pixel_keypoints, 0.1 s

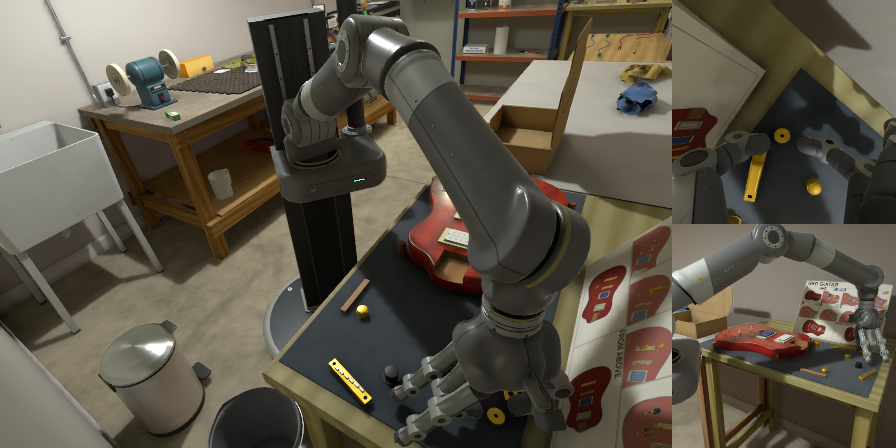R 211 249 493, 13 84 53, -99 11 6, 32, tips 0 -29 158, 30 124 157, 0 26 160, -30 122 159. Base. Camera 1386, -11 -81 -58

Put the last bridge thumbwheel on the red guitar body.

R669702496677780507635784507t500500500i500500500m500500500r500503497 B500500500
